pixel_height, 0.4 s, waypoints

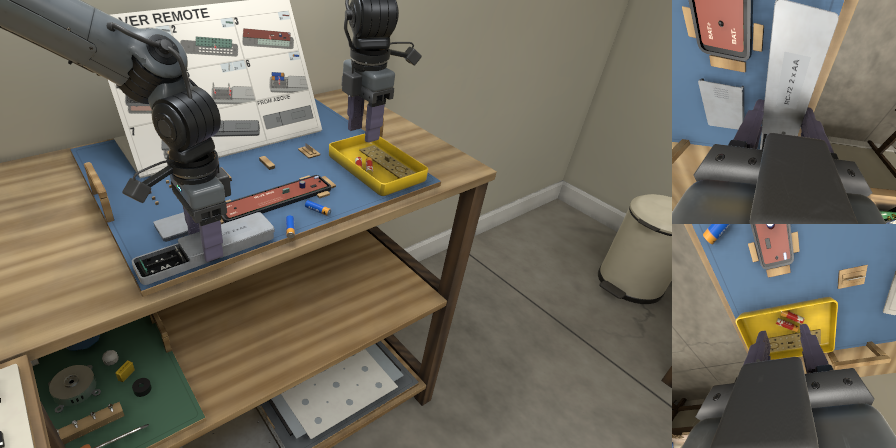R 70 416 867, 0 100 0, -56 -1 83, 45. L -187 495 609, 0 100 0, 56 0 -83, 53. Base. Camera 530, 2 60 80, 100 -4 0

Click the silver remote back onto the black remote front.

R363128114500500500500 L209222062500500500490 B500500500
